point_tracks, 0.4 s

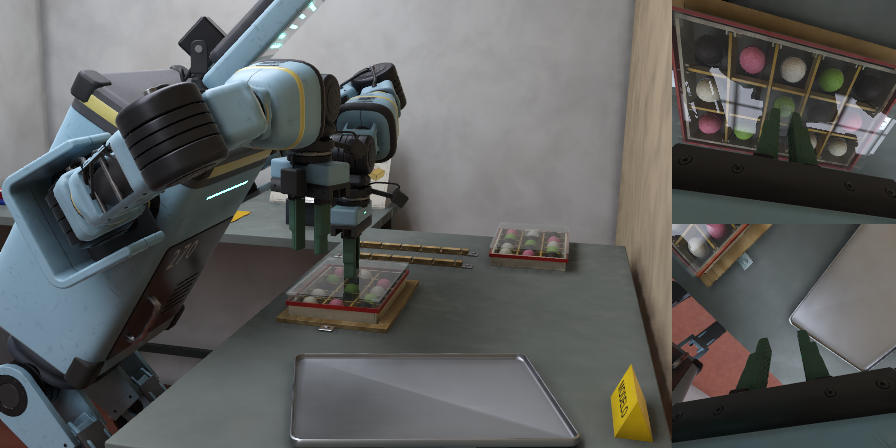R -38 28 1198, -1 98 21, 77 14 -62, 32. L 28 82 1478, 0 98 21, -28 20 -94, 11. Base. Camera 458, 1 -98 -22
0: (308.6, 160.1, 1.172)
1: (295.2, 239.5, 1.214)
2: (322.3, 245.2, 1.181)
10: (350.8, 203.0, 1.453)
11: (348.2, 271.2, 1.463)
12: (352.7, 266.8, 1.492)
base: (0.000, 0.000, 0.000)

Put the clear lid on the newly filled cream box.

0: (308.8, 160.3, 1.172)
1: (295.4, 239.7, 1.214)
2: (322.5, 245.3, 1.181)
10: (351.1, 206.6, 1.453)
11: (348.4, 274.4, 1.466)
12: (352.4, 270.3, 1.492)
